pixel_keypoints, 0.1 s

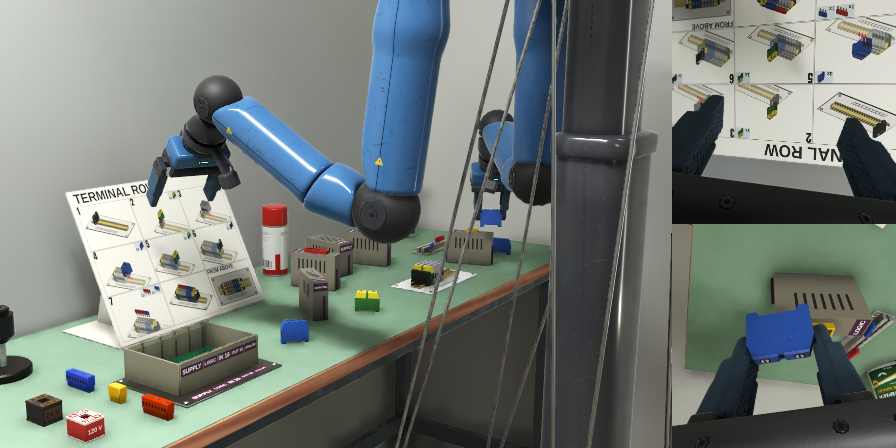R 348 -25 1983, 4 80 60, -100 0 6, 46. L -263 -52 1501, -37 62 69, -83 10 -54, 94. Base. Camera 490, 0 -98 -20

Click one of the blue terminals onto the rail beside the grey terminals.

R637426490651492488625492492 L364382500 B500500500
